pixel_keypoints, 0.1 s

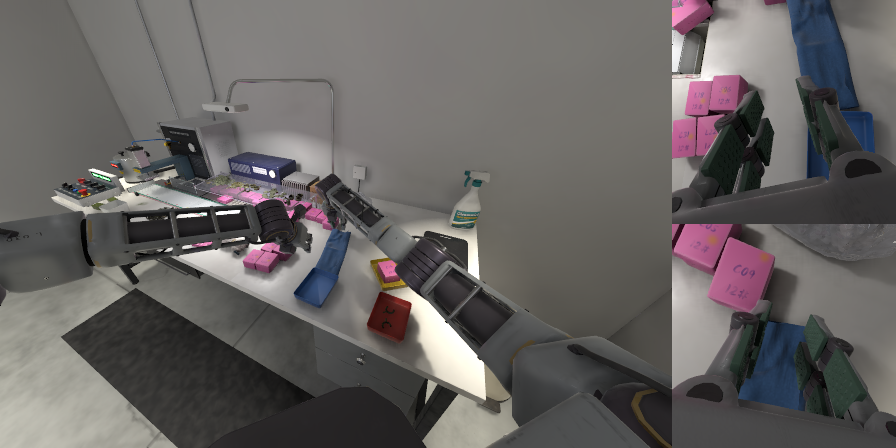R 12 -8 940, 15 48 86, 95 18 -26, 35. L -109 61 705, 12 29 95, 99 8 -15, 36. Camera 1352, 0 -83 -56

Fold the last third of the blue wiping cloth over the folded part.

R498475509497495512511500502 L436510450460533454439530452
